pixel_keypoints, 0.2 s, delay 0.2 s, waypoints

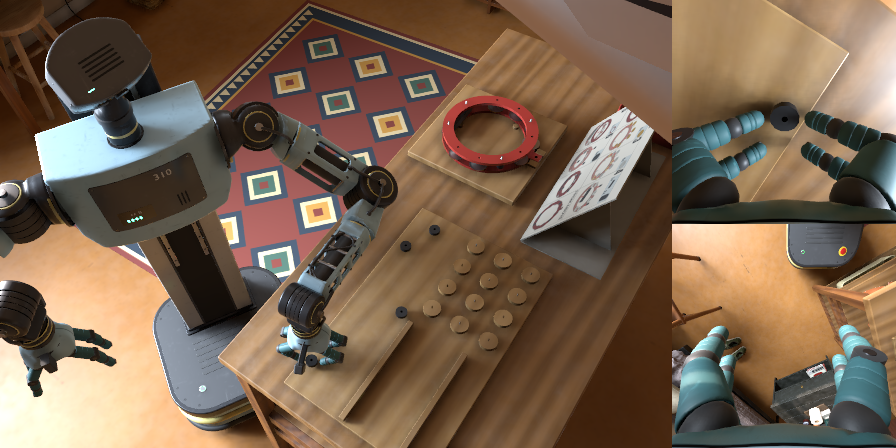R -473 256 1134, 7 58 81, 91 -36 18, 112, tips 19 -66 131, 19 66 131, -19 66 131, -19 -66 131. L -46 277 1339, 8 58 81, -98 -11 17, 35, tips 19 26 110, 19 -25 110, -19 -25 110, -19 25 109. Base. Camera 1248, -7 -58 -81

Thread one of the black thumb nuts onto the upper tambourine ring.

R207668500t500500500r500500500 L471657502467691501489697502t500496500i500504500m500504500r500495500 B500500500
